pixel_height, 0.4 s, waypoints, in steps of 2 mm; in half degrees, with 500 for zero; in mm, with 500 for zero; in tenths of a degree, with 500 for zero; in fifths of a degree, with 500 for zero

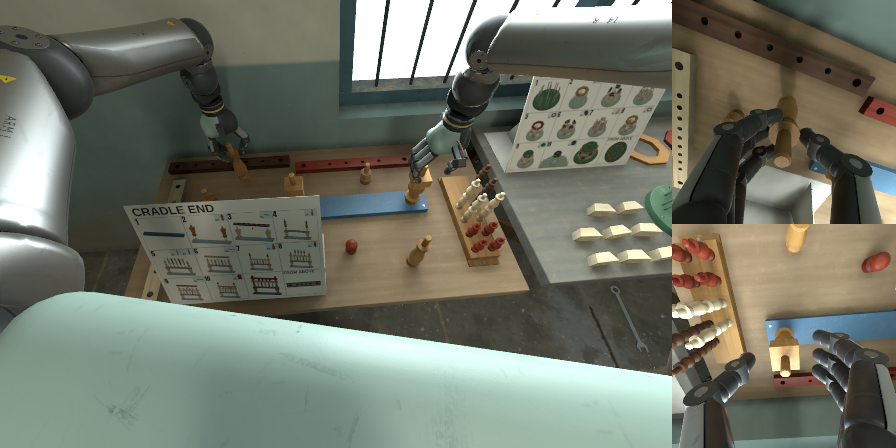R 251 513 452, -1 100 0, -100 -1 -9, 66, tips 0 -43 145, 23 41 147, 0 41 147, -23 40 147. L -315 573 575, -3 100 -1, 94 3 35, 31, tips 0 26 144, 23 -10 146, 0 -23 148, -23 -8 145. Base. Head 8 60. Camera 1447, 0 87 49, 100 0 0

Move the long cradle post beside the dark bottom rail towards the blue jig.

R432169467500500500501t500499500i500500500m500500500r500500500 L243164444500501500485t500501501i500510495m500507498r500509497
